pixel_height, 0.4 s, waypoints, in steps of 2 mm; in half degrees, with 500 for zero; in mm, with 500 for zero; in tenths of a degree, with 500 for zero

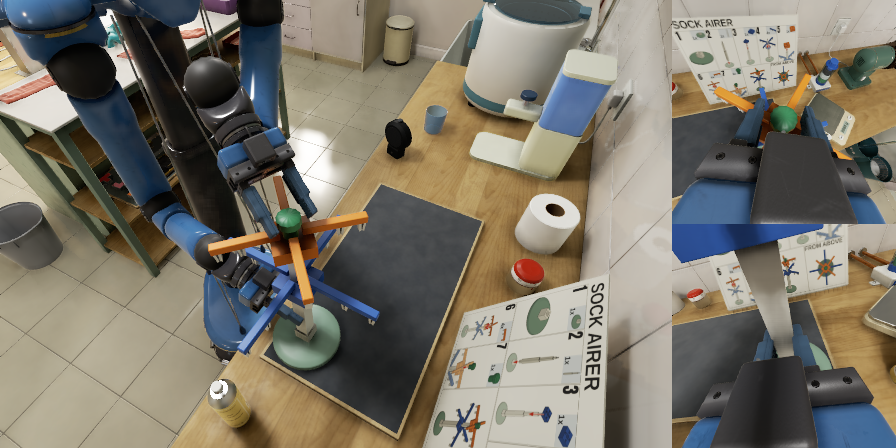R -72 688 350, 84 27 -48, -49 0 -87, 26. L -67 396 346, 51 53 -68, -80 0 -60, 53. Base. Camera 1832, 0 76 65, 100 0 0

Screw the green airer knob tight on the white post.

R301311572500500499488 L290217718501429500500
